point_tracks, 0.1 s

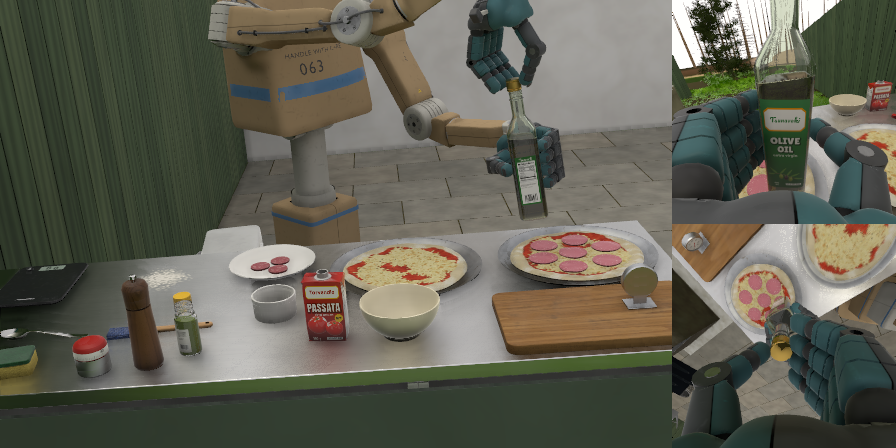R 367 -311 1768, 22 93 31, -76 -3 64, 24, tips 0 -32 181, 43 18 184, 14 18 184, -14 18 184, -43 18 184. L 417 -127 1837, -12 34 -93, -97 17 19, 55, tips 0 45 180, 43 -37 184, 14 -37 184, -14 -37 184, -43 -37 184. Camera 741, -10 -94 -34
0: (501.0, 16.9, 1.732)
1: (519.6, 73.4, 1.754)
2: (500.7, 75.1, 1.783)
3: (0.000, -0.032, 0.181)
4: (0.043, 0.018, 0.184)
5: (0.014, 0.018, 0.184)
6: (-0.014, 0.018, 0.184)
7: (-0.043, 0.018, 0.184)
10: (522.1, 149.9, 1.949)
11: (509.2, 167.6, 1.844)
12: (544.2, 161.4, 1.830)
13: (0.000, 0.045, 0.180)
14: (0.043, -0.037, 0.184)
15: (0.014, -0.037, 0.184)
16: (-0.014, -0.037, 0.184)
17: (-0.043, -0.037, 0.184)

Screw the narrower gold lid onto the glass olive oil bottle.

0: (500.9, 17.4, 1.732)
1: (516.3, 74.2, 1.759)
2: (503.8, 75.3, 1.778)
3: (0.000, -0.027, 0.179)
4: (0.043, 0.016, 0.183)
5: (0.014, 0.016, 0.183)
6: (-0.014, 0.016, 0.183)
7: (-0.043, 0.016, 0.183)
10: (522.0, 149.3, 1.948)
11: (512.5, 166.4, 1.842)
12: (540.6, 161.4, 1.831)
13: (0.000, 0.017, 0.174)
14: (0.043, -0.024, 0.181)
15: (0.014, -0.024, 0.181)
16: (-0.014, -0.024, 0.181)
17: (-0.043, -0.021, 0.180)
